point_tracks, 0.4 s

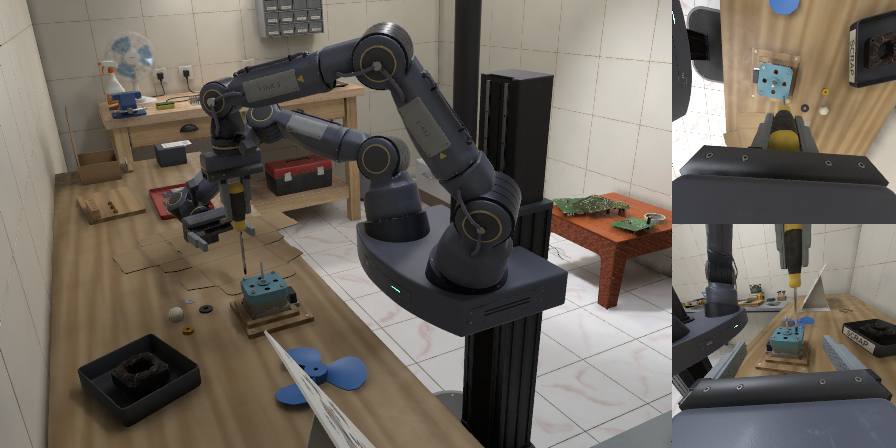R -246 32 1293, 63 33 -70, -78 27 -57, 110. L -198 -30 1145, 5 92 38, -87 23 -43, 29. Base. Camera 640, -5 -92 -38
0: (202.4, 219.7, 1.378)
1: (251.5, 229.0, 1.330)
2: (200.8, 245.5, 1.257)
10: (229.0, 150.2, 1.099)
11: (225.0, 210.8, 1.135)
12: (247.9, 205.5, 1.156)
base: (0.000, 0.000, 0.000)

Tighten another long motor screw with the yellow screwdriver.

10: (228.9, 151.3, 1.104)
11: (233.0, 210.7, 1.142)
12: (239.1, 207.4, 1.158)
